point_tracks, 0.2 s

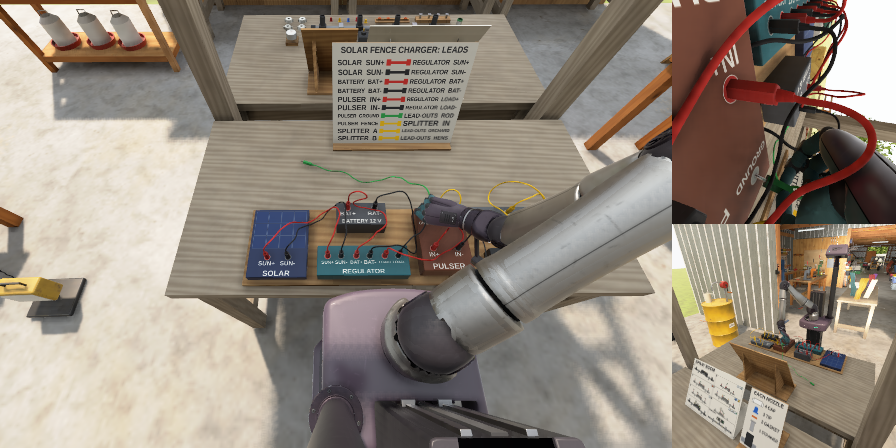R 272 -52 825, 0 -41 91, -100 0 0, 0, tips 16 35 106, 19 56 110, 6 44 63, -10 43 56, -22 42 51. Base. Head 0 62. Camera 1642, 0 -47 -88
0: (441.1, 221.8, 0.716)
1: (430.2, 205.3, 0.825)
2: (423.5, 205.3, 0.825)
3: (0.016, 0.035, 0.106)
4: (0.019, 0.056, 0.110)
5: (0.006, 0.044, 0.063)
6: (-0.010, 0.043, 0.056)
7: (-0.022, 0.042, 0.051)
base: (0.000, 0.000, 0.000)
head: (-0.001, 1.081)

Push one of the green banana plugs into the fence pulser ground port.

0: (441.9, 225.7, 0.712)
1: (431.0, 208.7, 0.821)
2: (424.2, 208.7, 0.821)
3: (0.021, 0.060, 0.089)
4: (0.025, 0.030, 0.087)
7: (-0.021, 0.042, 0.051)
